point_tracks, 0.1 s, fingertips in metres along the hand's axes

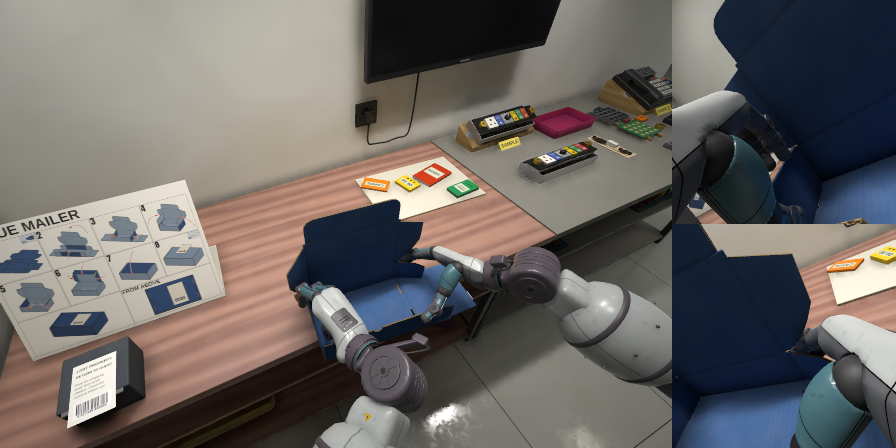R 172 147 759, -76 59 26, -21 -60 77, 119, tips 22 -27 144, 29 141 147, 6 140 150. L -39 195 709, -39 30 87, 50 86 -7, 54, tips 21 -22 153, 30 -97 155, 6 -95 155. Base. Camera 697, -4 -72 -69
0: (453.3, 257.1, 0.727)
1: (421.3, 310.7, 0.705)
2: (398.4, 265.4, 0.812)
3 thumb: (0.022, -0.027, 0.144)
4 index: (0.029, 0.141, 0.147)
5 middle: (0.006, 0.140, 0.150)
10: (339.1, 309.3, 0.604)
11: (325.4, 328.1, 0.706)
12: (308.4, 298.2, 0.712)
13 thumb: (0.021, -0.022, 0.153)
14 index: (0.030, -0.097, 0.155)
15 middle: (0.006, -0.095, 0.155)
base: (0.000, 0.000, 0.000)

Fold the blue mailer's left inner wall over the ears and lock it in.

0: (452.8, 257.3, 0.728)
1: (420.8, 310.8, 0.706)
2: (397.9, 265.4, 0.813)
3 thumb: (0.019, -0.025, 0.144)
4 index: (0.030, 0.139, 0.149)
5 middle: (0.007, 0.137, 0.150)
10: (338.7, 313.0, 0.612)
11: (325.2, 332.3, 0.713)
12: (308.7, 302.2, 0.720)
13 thumb: (0.013, -0.014, 0.152)
14 index: (0.030, -0.081, 0.153)
base: (0.000, 0.000, 0.001)
